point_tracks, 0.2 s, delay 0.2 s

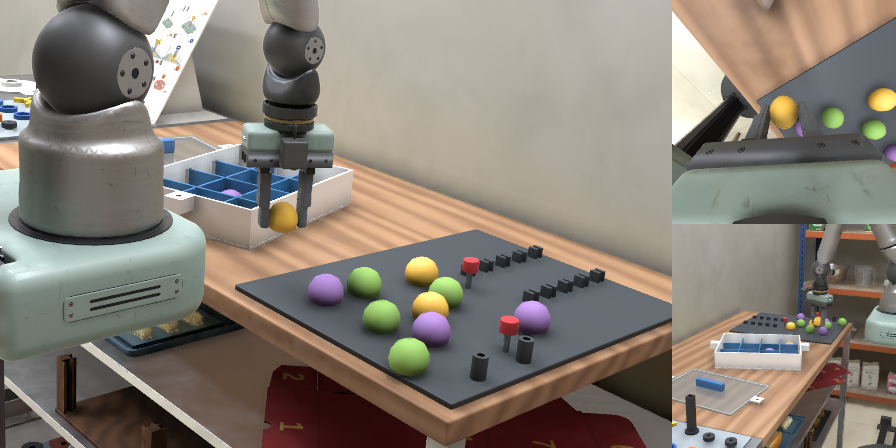R -70 -9 1315, -8 95 31, 96 -1 28, 39. Base. Camera 499, 8 -95 -31
0: (287.7, 126.4, 1.277)
1: (259.3, 216.4, 1.306)
2: (303.5, 216.0, 1.323)
base: (0.000, 0.000, 0.000)

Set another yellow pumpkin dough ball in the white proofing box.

0: (294.4, 93.0, 1.356)
1: (267.8, 178.6, 1.385)
2: (308.6, 178.7, 1.401)
